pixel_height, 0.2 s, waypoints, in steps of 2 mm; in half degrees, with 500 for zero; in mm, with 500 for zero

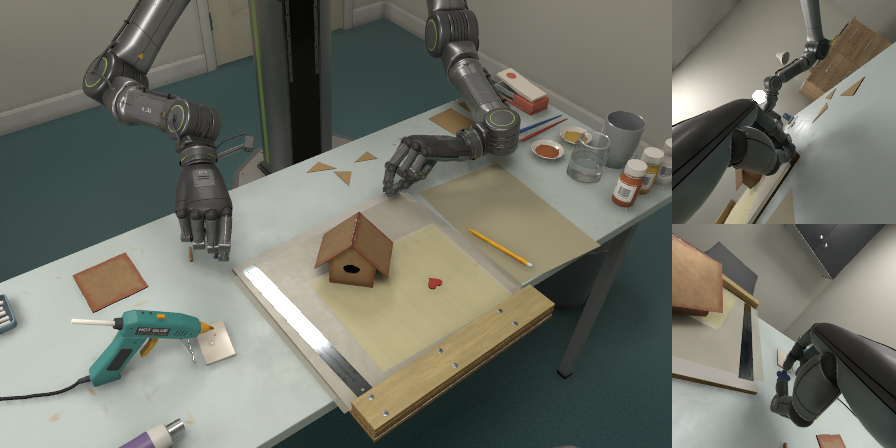R -199 766 746, 2 92 -40, 28 -39 -88, 9, tips 21 35 128, 21 73 130, 8 52 80, -12 50 72, -26 48 65. L 117 796 971, -57 70 -42, 77 64 1, 0, tips 17 -57 145, 28 -63 150, 8 -64 151, -12 -49 74, -26 -47 67. Camera 1557, 0 68 74, 100 0 0

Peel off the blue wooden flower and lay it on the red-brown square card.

R177259395505501504491t500505498i501495498m500501498r499500498l500500498 L393190378501500500501t501502501i499505498m499508497r500500500l501500500
